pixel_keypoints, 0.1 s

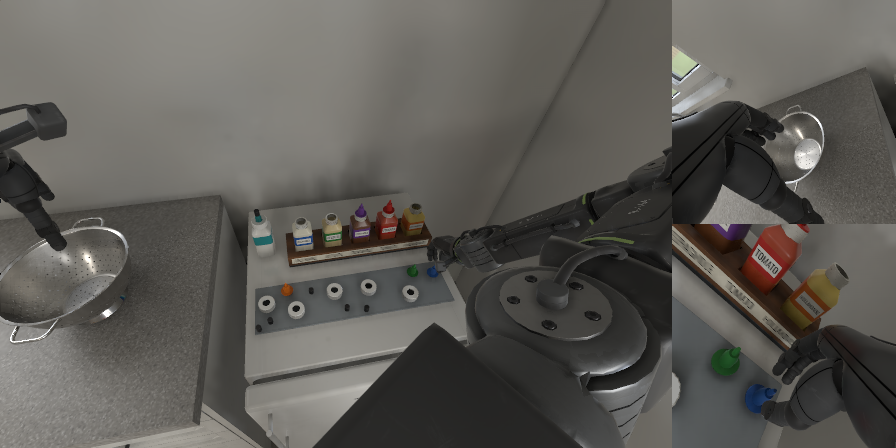R 260 102 776, 0 68 73, -18 -72 67, 25, tips 13 20 104, 20 59 105, 6 58 105, -8 34 56, -18 32 50. L -329 -8 343, 0 68 73, 67 54 -51, 81, tips 13 10 103, 18 -89 104, 3 -90 105, -11 -90 102, -24 -88 86. Base. Head -42 47. Camera 693, 0 -68 -73

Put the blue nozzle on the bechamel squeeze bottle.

R609521522599573523594556516t500504500i500495500m500495500r500500500l500500500 L127341501222525501206455501 B500500500 E500499
